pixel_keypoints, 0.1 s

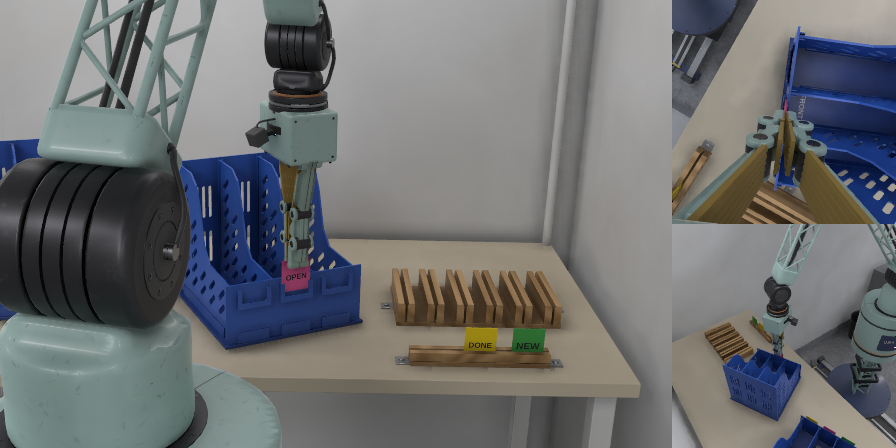R -64 47 1527, -2 95 33, -46 -30 84, 0. Base. Camera 693, 3 -94 -33

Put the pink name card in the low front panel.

R460445502461553503458548501 B500500500
